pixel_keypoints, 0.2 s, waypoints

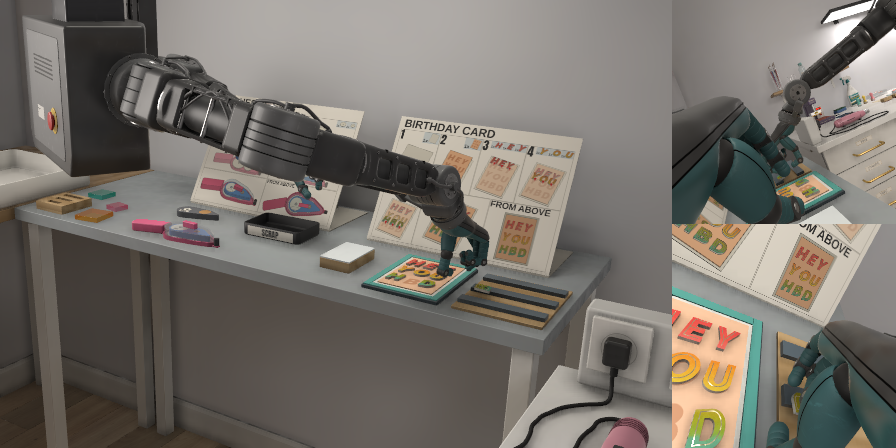R 234 97 1524, -3 95 30, 78 -16 61, 23, tips 17 20 107, 17 73 108, 6 44 74, -10 40 66. L -50 -75 1701, 25 89 -37, -62 44 65, 12, tips 15 -28 125, 15 -66 126, 6 -44 74, -10 -40 66. Base. Camera 1435, 3 -95 -30

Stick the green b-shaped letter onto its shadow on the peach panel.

R633487498619578503636575494t500500500i500499500m500500500r500500499 L463374500472450499479441501t500500500i500500500m500500500r500500500 B500500500
